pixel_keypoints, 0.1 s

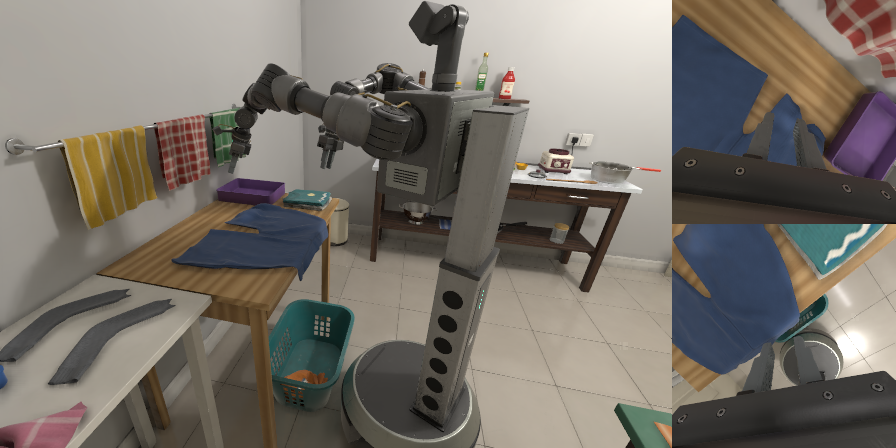R -41 -242 1355, -23 90 37, 63 -15 76, 26. L -402 -215 1261, -39 81 44, -16 -53 83, 26. Base. Camera 714, 2 -91 -42

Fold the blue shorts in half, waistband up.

R492370490482414489489413490 L404373500 B500500478
